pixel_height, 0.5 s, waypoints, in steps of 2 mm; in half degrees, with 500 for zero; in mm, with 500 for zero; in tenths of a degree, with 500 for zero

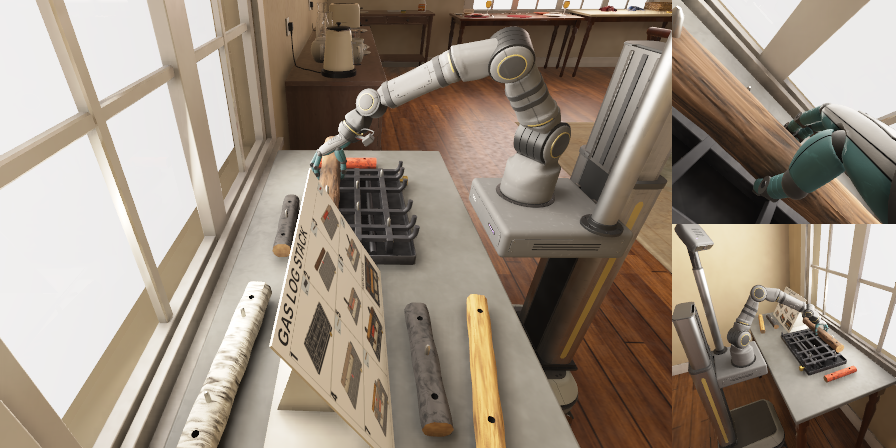R -20 473 937, 0 100 -1, -100 0 3, 49, tips 13 8 105, 19 69 106, 2 69 105. Base. Camera 1373, 0 56 83, 100 1 0

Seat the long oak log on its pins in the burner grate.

R329184436499500500485t500522497i500486498m500492498 B500500500
